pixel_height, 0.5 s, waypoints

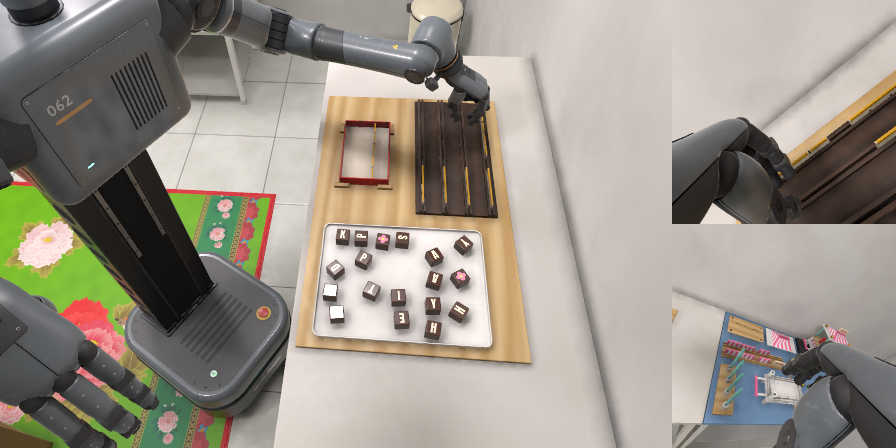R -238 435 130, 0 100 -1, 82 -1 -57, 96, tips 17 -13 122, 29 106 123, 6 107 125, -18 107 121. L 277 804 835, -1 100 1, -100 -1 9, 17, tips 17 -30 123, 25 -63 125, 6 -64 124, -13 -40 66. Camera 890, -3 83 56, 100 3 0

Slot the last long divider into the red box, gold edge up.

R091374456500501500500 L484117068500500499501t500500500i500500500m500501500r500500500
